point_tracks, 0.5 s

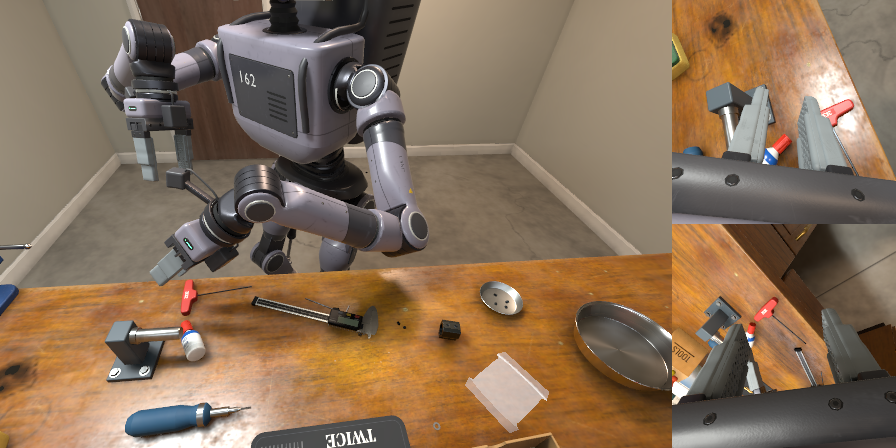R -310 -99 584, -2 94 33, 42 -29 86, 64. L -260 73 496, -76 54 37, 29 -24 93, 28. Camera 497, 2 -76 -65
0: (157.4, 100.5, 0.544)
1: (146.9, 173.4, 0.548)
2: (186.8, 166.8, 0.620)
10: (216.8, 228.5, 0.452)
11: (181.3, 263.6, 0.518)
12: (157.6, 275.0, 0.474)

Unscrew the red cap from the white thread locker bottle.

0: (164.6, 95.0, 0.567)
1: (154.7, 165.0, 0.572)
2: (192.3, 159.3, 0.644)
10: (192.3, 220.1, 0.440)
11: (187.3, 269.0, 0.523)
12: (148.6, 283.2, 0.467)
